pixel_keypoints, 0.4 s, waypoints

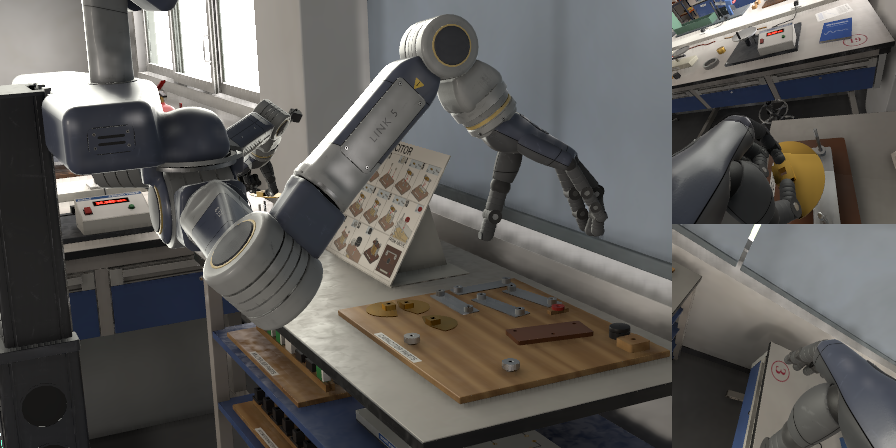R 228 3 1160, 5 97 24, 99 -8 13, 96, tips 15 -12 123, 21 106 124, 4 106 125, -13 107 122, -28 104 102. L -166 -62 2342, 25 86 44, 76 11 -64, 9, tips 18 -30 107, 18 -62 109, 6 -45 63, -10 -43 56, -22 -42 51. Base. Camera 651, -5 -97 -24

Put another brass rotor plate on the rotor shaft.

R699345500t500500500 L408397510426466511420465509t500494496i501509495m500500500r500500500l500500500 B500500500
